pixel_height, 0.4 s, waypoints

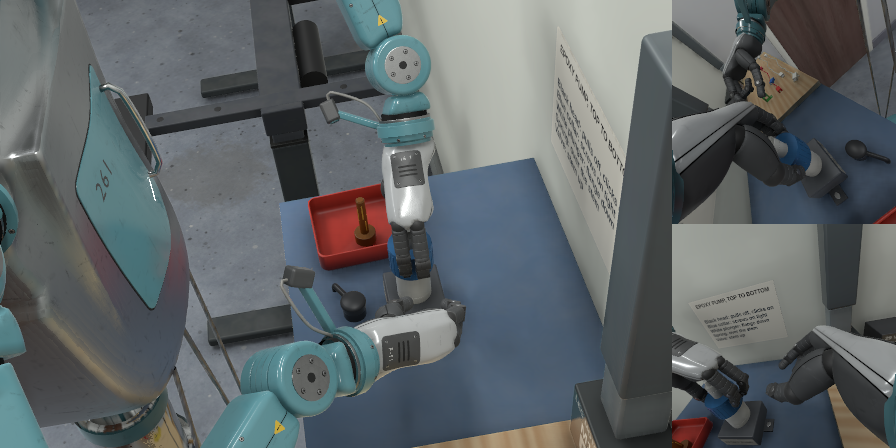R -3 783 616, 12 57 81, 99 0 -15, 16, tips 16 25 125, 15 68 125, 6 44 74. L -19 827 738, -1 100 0, -9 0 100, 45, tips 16 -15 124, 22 -75 125, 4 -75 125. Camera 955, -9 72 69, 99 13 0

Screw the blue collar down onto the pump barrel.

R425305172t500500500i500500500m500500500 L408249129499558499485t499480496i499514497m500508498
